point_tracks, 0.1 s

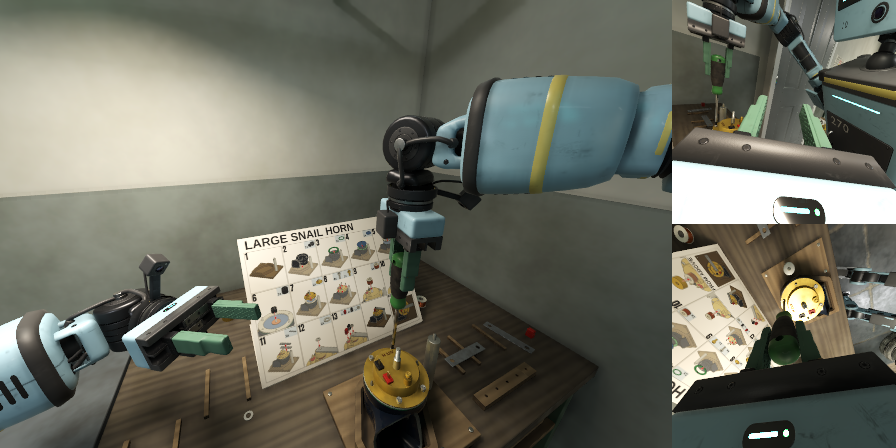R 108 86 397, 0 94 35, 20 34 -92, 32. L -124 128 298, 93 -9 -35, -30 33 -90, 46. Base. Camera 470, 0 -94 -34
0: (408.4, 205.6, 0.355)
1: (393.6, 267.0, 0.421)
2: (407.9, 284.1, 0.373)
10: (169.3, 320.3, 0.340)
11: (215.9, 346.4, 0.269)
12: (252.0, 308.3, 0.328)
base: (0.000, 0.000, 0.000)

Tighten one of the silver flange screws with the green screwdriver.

0: (408.0, 202.9, 0.353)
1: (397.3, 270.1, 0.404)
2: (403.0, 276.5, 0.385)
10: (169.3, 320.2, 0.340)
11: (215.9, 346.3, 0.269)
12: (252.0, 308.2, 0.328)
